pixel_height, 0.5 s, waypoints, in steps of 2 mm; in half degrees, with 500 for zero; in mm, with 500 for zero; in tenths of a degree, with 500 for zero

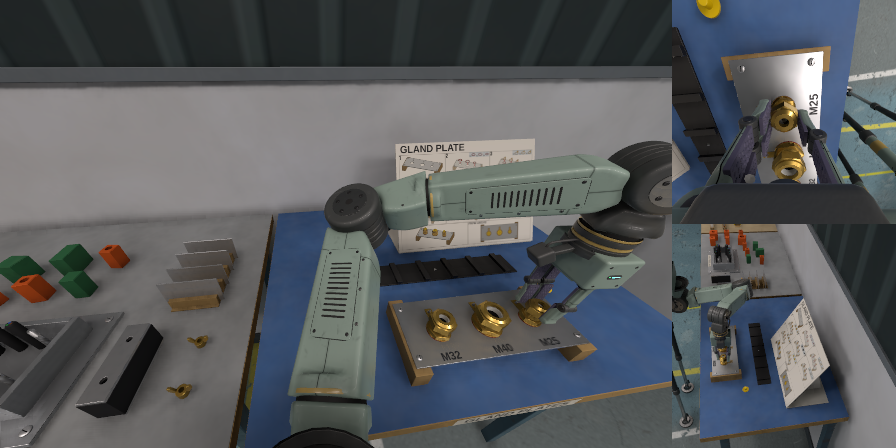R 371 353 244, 0 100 0, 3 0 -100, 31. Base. Camera 1323, 0 58 81, 100 0 0

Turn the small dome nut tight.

R541303485500490500510 B500500500
